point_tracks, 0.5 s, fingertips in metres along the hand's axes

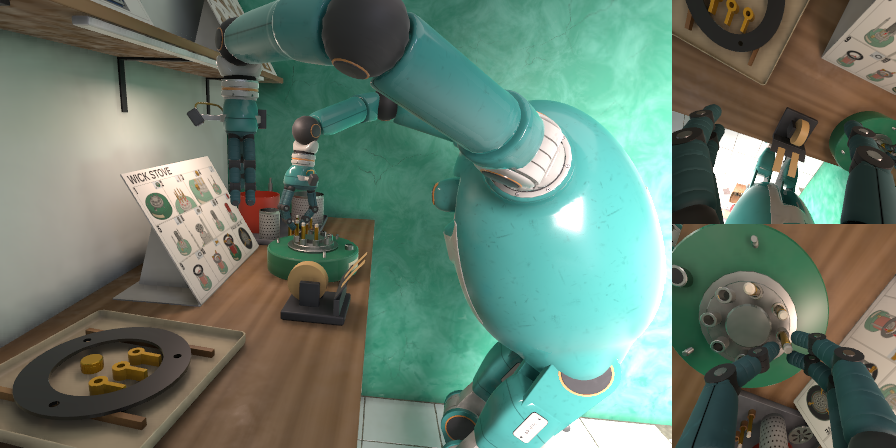R -100 -2 1098, -11 99 12, -85 -3 -52, 9, tips 0 -13 146, 12 16 148, -12 10 145. L -163 -62 736, -4 97 25, -24 -25 94, 126, tips 0 75 145, 12 -74 147, -12 -74 147. Base. Camera 386, 4 -97 -24
0: (300.8, 175.3, 1.083)
1: (301.0, 222.3, 1.105)
2: (290.8, 221.9, 1.090)
3 thumb: (0.000, -0.013, 0.146)
4 index: (0.012, 0.016, 0.148)
5 middle: (-0.012, 0.010, 0.145)
10: (239.5, 115.2, 0.707)
11: (239.0, 180.5, 0.805)
12: (241.9, 195.2, 0.668)
13 thumb: (0.000, 0.075, 0.145)
14 index: (0.012, -0.074, 0.147)
15 middle: (-0.012, -0.074, 0.147)
base: (0.000, 0.000, 0.000)

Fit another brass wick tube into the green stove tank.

0: (300.9, 171.3, 1.080)
1: (302.3, 218.6, 1.104)
2: (289.7, 218.0, 1.086)
3 thumb: (0.000, -0.018, 0.146)
4 index: (0.012, 0.016, 0.146)
5 middle: (-0.012, 0.015, 0.147)
10: (239.5, 115.1, 0.707)
11: (239.0, 180.4, 0.805)
12: (241.9, 195.1, 0.668)
